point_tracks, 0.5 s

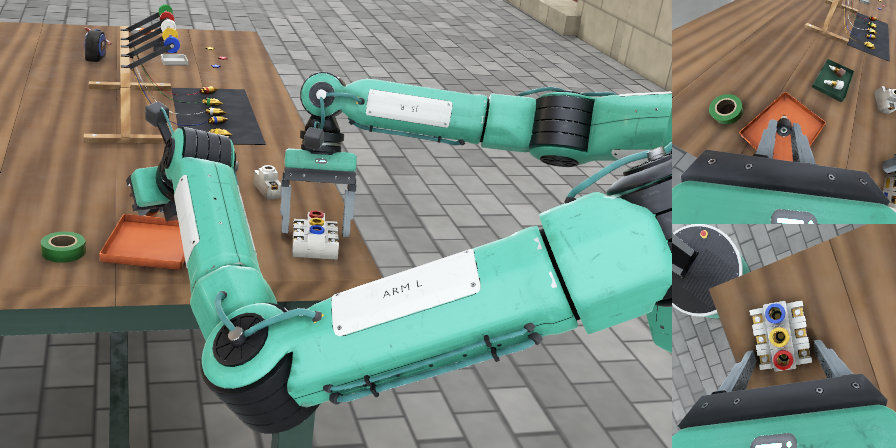R -32 5 1460, -7 99 12, -100 -6 -7, 86. L -266 -27 1332, -45 26 85, 86 -15 50, 22. Camera 657, 9 -90 -43
0: (320.0, 150.7, 1.446)
1: (347.8, 228.1, 1.463)
2: (281.6, 223.9, 1.456)
10: (177.3, 179.3, 1.230)
11: (165.9, 202.4, 1.343)
12: (138.5, 206.3, 1.322)

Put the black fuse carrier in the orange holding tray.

0: (327.5, 111.9, 1.421)
1: (355.7, 191.0, 1.439)
2: (288.4, 186.5, 1.431)
10: (178.9, 198.1, 1.264)
11: (166.5, 219.7, 1.375)
12: (141.7, 223.3, 1.356)
